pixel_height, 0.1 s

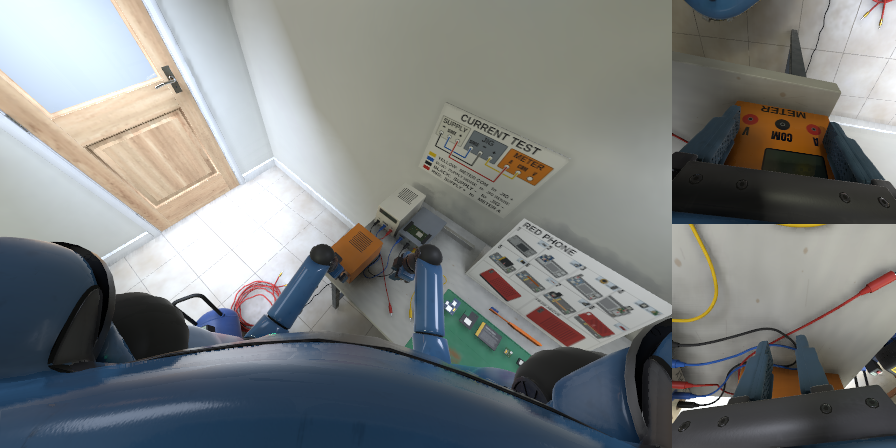R 229 838 298, -23 97 11, -38 2 -92, 28. L -2 844 311, 17 97 16, -70 0 71, 94. Base. Camera 907, 0 85 53, 100 0 0

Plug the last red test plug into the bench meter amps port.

R393279066498455497500 L340263065503500498500 B500500500
